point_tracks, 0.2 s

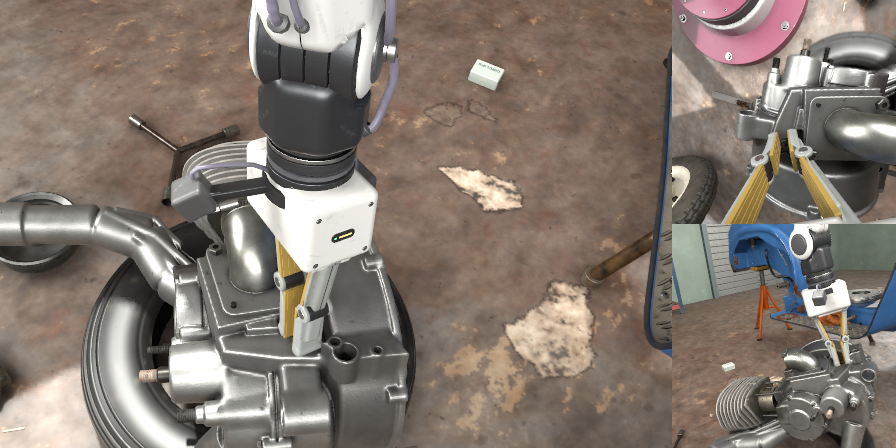R -32 92 613, -7 75 65, -52 -59 62, 13. Camera 871, 10 -60 -79
0: (305.9, 224.5, 0.535)
1: (308.6, 338.9, 0.603)
2: (290.7, 313.9, 0.624)

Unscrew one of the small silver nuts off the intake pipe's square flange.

0: (306.8, 226.8, 0.537)
1: (313.3, 346.5, 0.601)
2: (287.6, 309.8, 0.630)
